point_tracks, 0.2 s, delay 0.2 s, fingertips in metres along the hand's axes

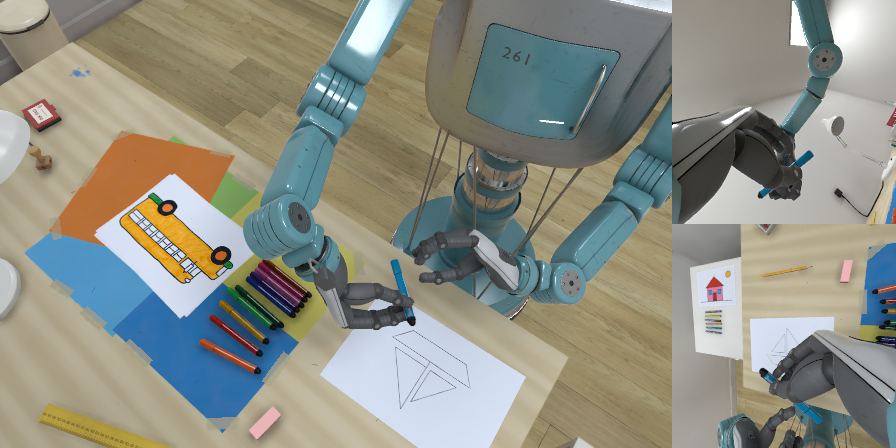R 93 121 699, 96 14 24, -25 77 58, 6, tips 15 35 125, 21 55 126, 4 56 126. L 138 64 756, -96 28 10, 28 74 62, 34, tips 15 -22 124, 21 -71 125, 4 -71 125. Camera 875, -2 -54 -84
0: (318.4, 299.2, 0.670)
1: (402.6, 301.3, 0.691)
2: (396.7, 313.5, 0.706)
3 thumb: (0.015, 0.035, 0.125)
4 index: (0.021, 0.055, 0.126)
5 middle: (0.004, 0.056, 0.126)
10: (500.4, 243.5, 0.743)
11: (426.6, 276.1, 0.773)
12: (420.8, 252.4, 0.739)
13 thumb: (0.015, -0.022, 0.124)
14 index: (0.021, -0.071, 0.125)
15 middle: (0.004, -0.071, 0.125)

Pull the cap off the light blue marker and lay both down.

0: (323.4, 299.2, 0.671)
1: (407.4, 302.7, 0.691)
2: (402.9, 312.1, 0.702)
3 thumb: (0.016, 0.043, 0.122)
4 index: (0.021, 0.051, 0.124)
5 middle: (0.004, 0.052, 0.125)
10: (497.9, 243.3, 0.744)
11: (424.2, 275.9, 0.773)
12: (418.3, 252.6, 0.740)
13 thumb: (0.015, -0.024, 0.124)
14 index: (0.021, -0.069, 0.125)
15 middle: (0.004, -0.069, 0.125)
